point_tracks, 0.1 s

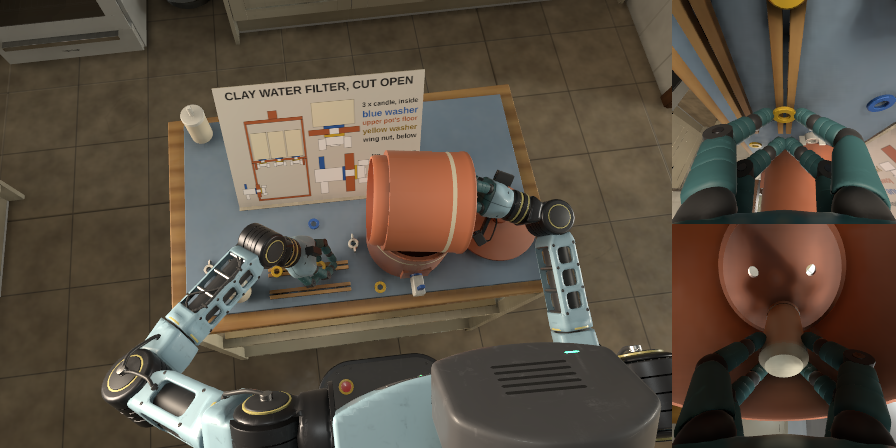R 190 -78 917, -94 -31 -12, 2 30 -95, 34, tips 19 -25 131, 19 25 130, -19 24 131, -19 -24 131. L -25 89 1106, 50 23 83, -10 -94 32, 20, tips 19 18 131, 19 -18 131, -19 -4 131, -19 7 131. Base. Camera 1941, 0 -32 -95
0: (499.1, 200.7, 0.930)
1: (436.2, 176.6, 0.942)
2: (442.6, 183.3, 0.891)
3: (0.019, -0.025, 0.131)
4: (0.019, 0.025, 0.130)
5: (-0.019, 0.024, 0.131)
6: (-0.019, -0.024, 0.131)
10: (292.6, 253.6, 1.006)
11: (322.9, 254.6, 1.113)
12: (324.7, 272.2, 1.100)
13: (0.019, 0.018, 0.131)
14: (0.019, -0.018, 0.131)
15: (-0.019, -0.004, 0.131)
16: (-0.019, 0.007, 0.131)
base: (0.000, 0.000, 0.000)

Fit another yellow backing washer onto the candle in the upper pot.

0: (498.8, 200.8, 0.930)
1: (436.8, 177.5, 0.935)
2: (441.4, 182.2, 0.898)
3: (0.018, -0.010, 0.127)
4: (0.021, -0.001, 0.120)
5: (-0.017, -0.001, 0.121)
6: (-0.017, 0.001, 0.121)
10: (291.8, 251.9, 0.993)
11: (322.9, 256.4, 1.097)
12: (324.0, 267.4, 1.089)
13: (0.019, 0.012, 0.129)
14: (0.019, -0.009, 0.128)
15: (-0.019, 0.004, 0.127)
16: (-0.019, 0.000, 0.128)
